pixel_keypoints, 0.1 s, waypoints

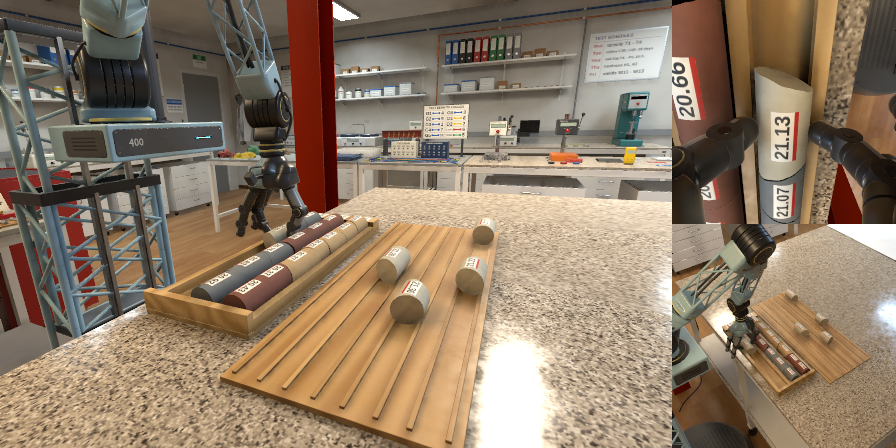R -137 13 898, 5 96 26, -89 -8 45, 42, tips 0 -34 175, 30 95 176, 0 31 178, -30 98 175. Base. Camera 301, -3 -96 -27

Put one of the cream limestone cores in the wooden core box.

R442420494455496496438493492t500501500i500500500m500499500r500500500 B500500500
